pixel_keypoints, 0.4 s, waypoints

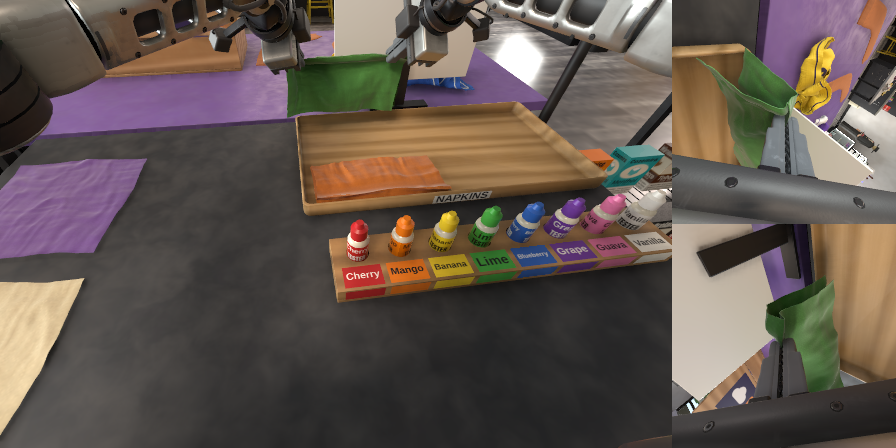R 111 -328 557, -35 -5 93, 9 99 9, 2. L -72 -310 539, 16 -10 98, -8 -99 -9, 2. Base. Head -8 48. Camera 366, 0 -67 -74

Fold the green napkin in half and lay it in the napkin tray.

R612200548569237535569251537 L461208551478242536479256538 E499499
